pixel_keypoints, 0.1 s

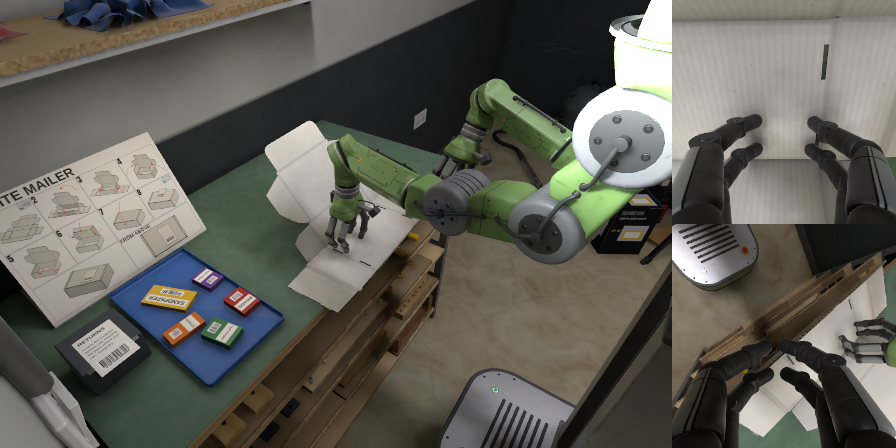R 286 -88 1086, -35 85 38, -84 -11 -53, 7, tips 18 -21 146, 18 3 146, -18 2 146, -18 -20 146. L 32 39 1086, 3 78 63, -60 52 -61, 50, tips 18 33 147, 18 -32 147, -18 -33 146, -18 33 147. Base. Camera 727, -4 -78 -62

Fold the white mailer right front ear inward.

R627387500608450498603449502t500503500i500501500m500502500r500504500 L510466501502533498519509503t500500500i500499501m500500500r500499500 B500500500
